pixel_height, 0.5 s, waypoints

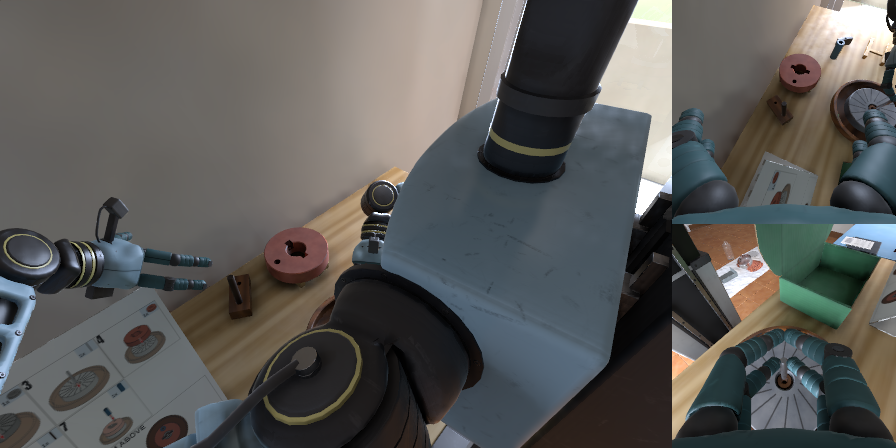R 45 578 382, -13 55 -82, -99 -1 15, 0, tips 19 -6 131, 19 7 130, -19 11 132, -19 -11 132. L -301 436 395, 28 69 66, 92 -1 -38, 112, tips 19 84 120, 19 -85 119, -19 -85 120, -19 84 120. Base. Camera 737, -2 68 73, 100 3 0

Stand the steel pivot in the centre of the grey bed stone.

R367309152t500502500i500496499m500493497r500507497 L164259300t500501499i500501500m500500500r500500500 B500500500
